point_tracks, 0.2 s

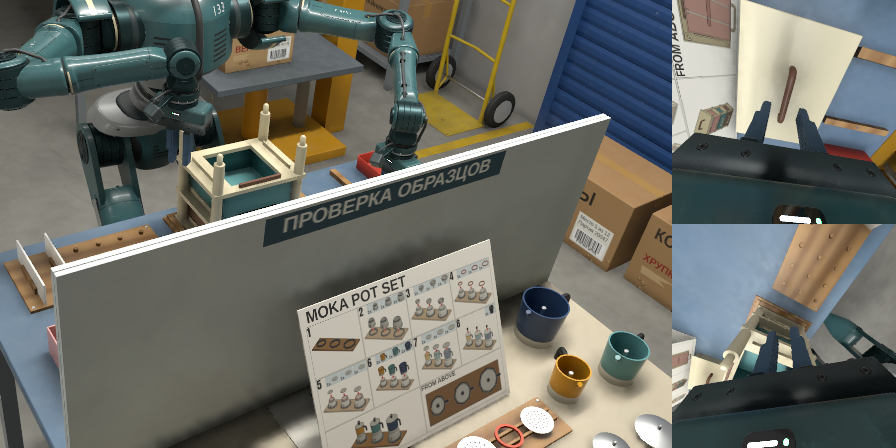R -306 -132 1544, -14 81 58, -96 -25 12, 18. L 121 -57 1789, -14 81 57, -58 -53 61, 36. Base. Camera 1067, 14 -80 -58
0: (180.1, 101.1, 1.475)
1: (187.7, 158.2, 1.542)
2: (169.6, 153.6, 1.546)
10: (398.3, 152.3, 1.720)
11: (380.8, 191.4, 1.806)
12: (396.3, 204.2, 1.772)
base: (0.000, 0.000, 0.000)

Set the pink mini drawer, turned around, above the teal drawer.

0: (178.8, 110.9, 1.464)
1: (185.7, 168.7, 1.529)
2: (169.0, 162.6, 1.538)
10: (398.4, 152.4, 1.721)
11: (380.8, 191.5, 1.806)
12: (396.3, 204.2, 1.772)
